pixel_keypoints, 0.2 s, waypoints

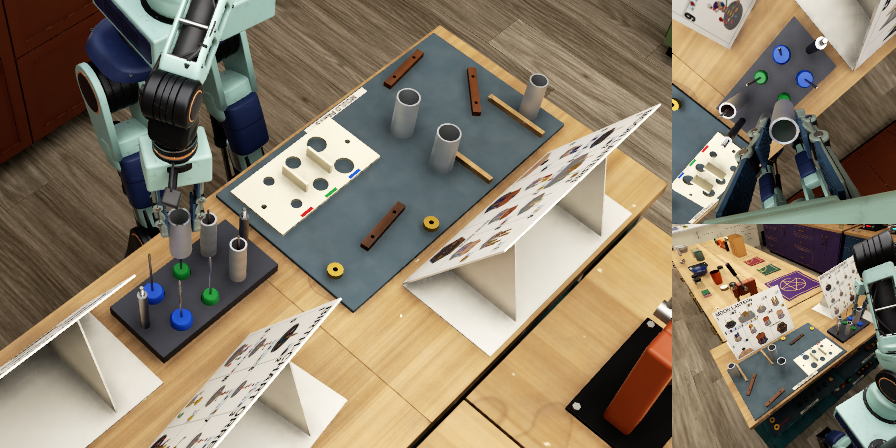R -242 -5 1678, -8 58 81, -96 18 -23, 35. Base. Camera 1539, 9 -58 -81

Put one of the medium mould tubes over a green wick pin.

R343443518360508517329517517 B500500500
